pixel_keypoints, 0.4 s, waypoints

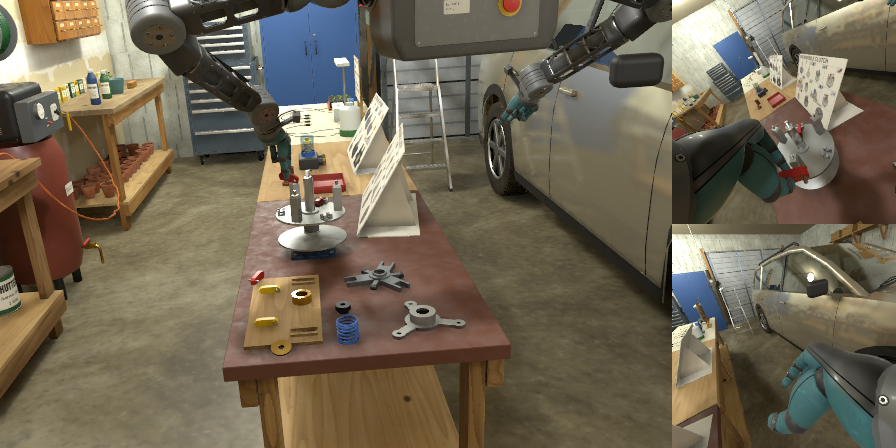R 511 -312 1881, -44 57 70, 69 -29 67, 26, tips 15 18 125, 15 76 126, 6 43 74, -10 41 66. L -125 -131 1612, 15 92 35, -6 36 -93, 2, tips 15 -33 124, 16 -55 125, 7 -45 62, -10 -42 56. Base. Camera 704, -6 -94 -34

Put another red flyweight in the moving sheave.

R694301500663345499673340502t500499500i500500500m500500499r500500500 L455358519460427520462425515t501487496i502513495m500500500r500500500 B500500500
